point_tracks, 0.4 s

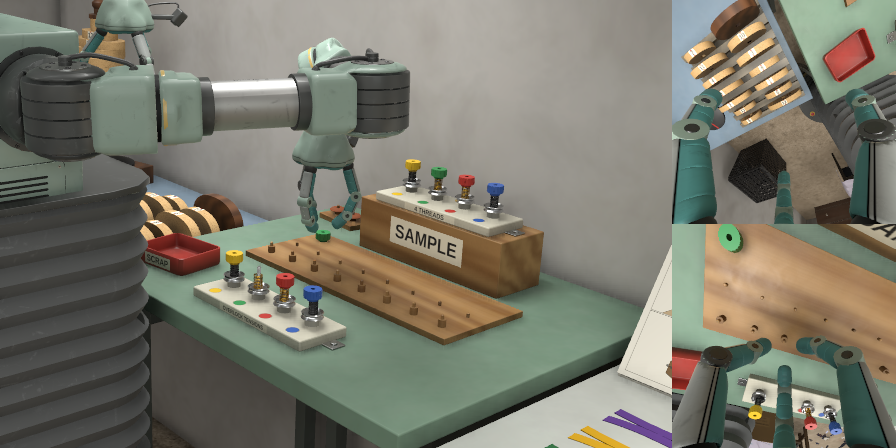R -24 -7 1588, -5 96 29, 51 27 -81, 34, tips 0 -25 147, 22 12 146, -21 13 147. L -356 -236 1710, -4 95 30, 67 25 -70, 142, tips 0 82 147, 71 -41 147, -71 -41 147. Base. Camera 559, 4 -95 -30
0: (323.0, 143.9, 1.553)
1: (311.4, 213.8, 1.610)
2: (328.4, 223.0, 1.566)
3: (0.000, -0.025, 0.147)
4: (0.022, 0.012, 0.146)
5: (-0.021, 0.013, 0.147)
10: (123.7, 12.0, 1.674)
11: (150.8, 91.3, 1.653)
12: (101.1, 76.8, 1.766)
13: (0.000, 0.082, 0.147)
14: (0.071, -0.041, 0.147)
15: (-0.071, -0.041, 0.147)
base: (0.000, 0.000, 0.000)

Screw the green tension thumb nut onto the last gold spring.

0: (324.6, 137.6, 1.649)
1: (306.0, 206.8, 1.687)
2: (338.0, 208.8, 1.684)
3: (0.000, -0.025, 0.146)
10: (123.6, 12.0, 1.674)
11: (150.7, 91.3, 1.653)
12: (101.0, 76.8, 1.767)
